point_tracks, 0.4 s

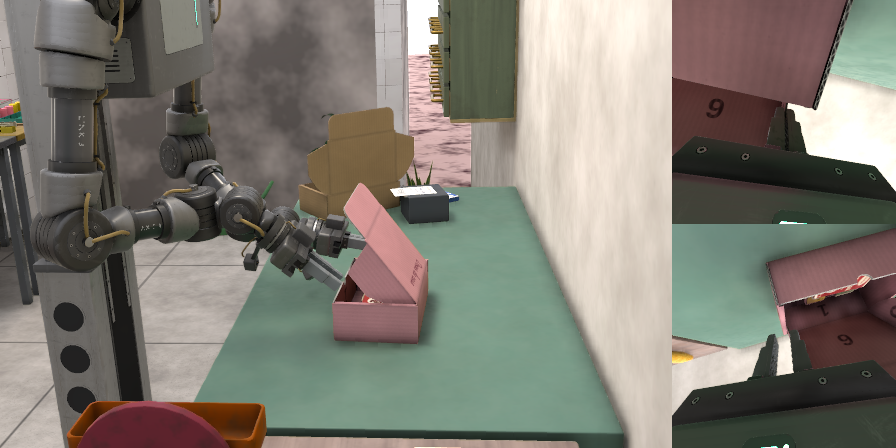R -3 100 1445, 78 60 18, 8 -39 92, 18. L 87 45 1661, 98 18 -12, 17 -30 94, 2. Base. Camera 654, -4 -95 -30
0: (280.4, 238.8, 1.423)
1: (332.3, 283.2, 1.428)
2: (334.1, 273.6, 1.463)
10: (320.7, 234.5, 1.676)
11: (377.9, 243.1, 1.671)
12: (376.6, 246.5, 1.651)
base: (0.000, 0.000, 0.000)

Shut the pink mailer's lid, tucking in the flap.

0: (285.3, 230.9, 1.328)
1: (335.5, 272.6, 1.380)
2: (332.2, 257.9, 1.409)
10: (320.8, 234.7, 1.675)
11: (377.9, 243.5, 1.670)
12: (376.8, 246.6, 1.651)
